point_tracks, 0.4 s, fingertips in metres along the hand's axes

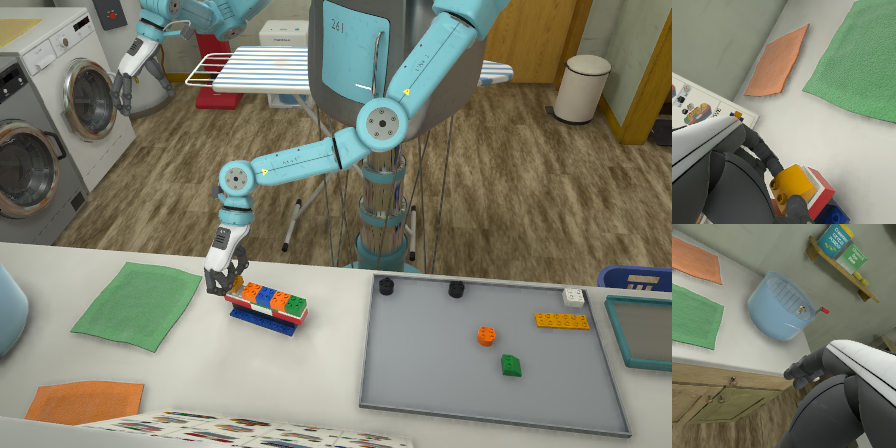R -434 -285 1090, 4 73 68, -73 49 -48, 96, tips 15 -12 123, 21 106 124, 4 106 125. L -204 123 954, 20 75 63, 48 -64 60, 15, tips 22 -26 107, 17 -67 108, 6 -45 63. Base. Camera 794, -5 -73 -68
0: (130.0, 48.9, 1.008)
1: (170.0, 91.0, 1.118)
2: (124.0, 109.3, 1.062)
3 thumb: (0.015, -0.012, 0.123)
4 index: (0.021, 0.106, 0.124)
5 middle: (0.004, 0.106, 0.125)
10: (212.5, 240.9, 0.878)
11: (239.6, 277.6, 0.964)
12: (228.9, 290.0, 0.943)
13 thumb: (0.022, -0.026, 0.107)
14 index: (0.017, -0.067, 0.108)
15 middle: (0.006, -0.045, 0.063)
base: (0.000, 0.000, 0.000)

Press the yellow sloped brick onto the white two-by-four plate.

0: (129.9, 49.0, 1.009)
1: (170.0, 91.1, 1.118)
2: (123.9, 109.3, 1.062)
10: (212.6, 243.5, 0.879)
11: (237.3, 282.5, 0.961)
12: (231.2, 289.7, 0.949)
13 thumb: (0.020, -0.045, 0.098)
14 index: (0.020, -0.048, 0.098)
